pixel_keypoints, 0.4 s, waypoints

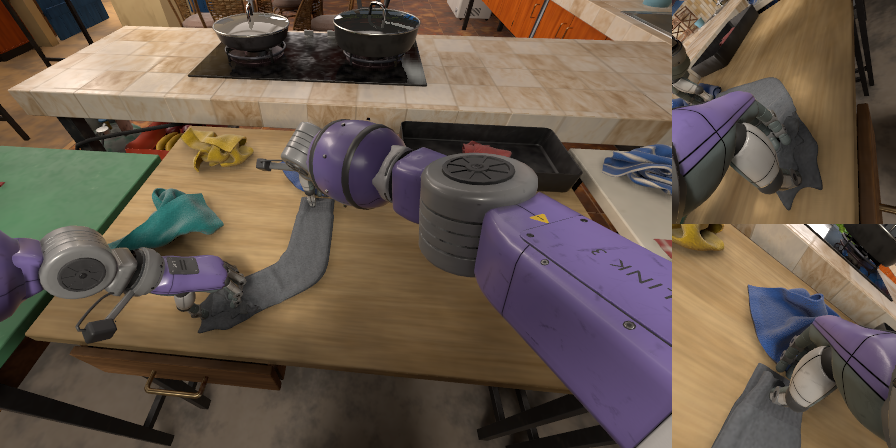R -52 -65 698, -1 68 73, 10 -73 68, 21, tips 15 29 124, 21 65 125, 4 65 125, -13 65 122. L -206 144 519, 0 66 75, -88 36 -32, 36, tips 15 -20 125, 22 -71 125, 4 -72 125, -13 -73 122. Base. Head 0 49. Camera 1305, 0 -66 -75

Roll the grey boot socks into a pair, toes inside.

R474392502476467498478447505t500499500i500500500m500501500r500501500 L354567496361635494398610499t500501500i499487498m500497500r500498500 B500500500 E500500
